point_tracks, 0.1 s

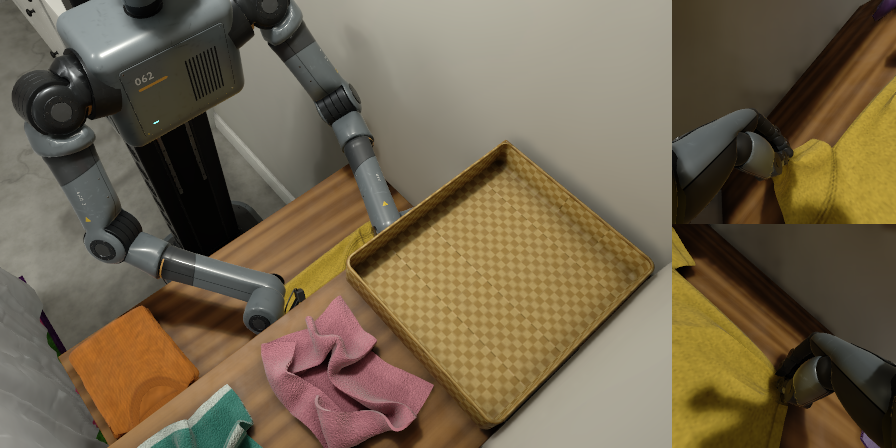R -68 333 1203, -2 50 87, 65 66 -37, 0, tips 17 46 120, 25 58 124, 6 57 124, -13 52 121. L 199 194 1229, 3 56 83, -32 -78 54, 0, tips 17 -52 118, 24 -56 124, 6 -54 123, -13 -50 121. Base. Camera 2010, 2 -49 -87
0: (303.1, 355.2, 1.099)
1: (302.2, 367.0, 1.207)
2: (307.8, 373.8, 1.199)
3: (0.017, 0.046, 0.120)
4: (0.025, 0.058, 0.124)
5: (0.006, 0.057, 0.124)
6: (-0.013, 0.052, 0.121)
10: (427.3, 282.9, 1.129)
11: (419.6, 303.4, 1.234)
12: (423.1, 310.9, 1.223)
13: (0.017, -0.052, 0.118)
14: (0.024, -0.056, 0.124)
15: (0.006, -0.054, 0.123)
16: (-0.013, -0.050, 0.121)
base: (0.000, 0.000, 0.000)

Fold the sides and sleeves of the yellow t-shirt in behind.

0: (301.8, 353.1, 1.099)
1: (301.9, 366.2, 1.205)
2: (307.4, 372.9, 1.197)
3: (0.022, 0.072, 0.105)
4: (0.023, 0.036, 0.114)
5: (0.006, 0.046, 0.119)
10: (423.2, 275.9, 1.125)
11: (416.7, 298.0, 1.228)
12: (420.7, 305.3, 1.217)
13: (0.022, -0.074, 0.105)
14: (0.022, -0.035, 0.114)
15: (0.006, -0.044, 0.119)
